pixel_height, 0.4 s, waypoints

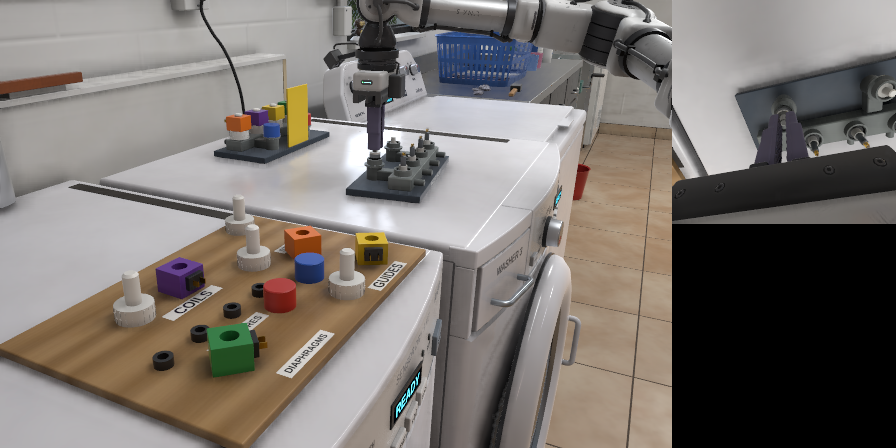R 68 238 999, 1 100 0, 33 0 94, 7. Base. Camera 317, 0 36 93, 100 0 0

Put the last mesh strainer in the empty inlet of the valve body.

R374147069500500500493 B500500500
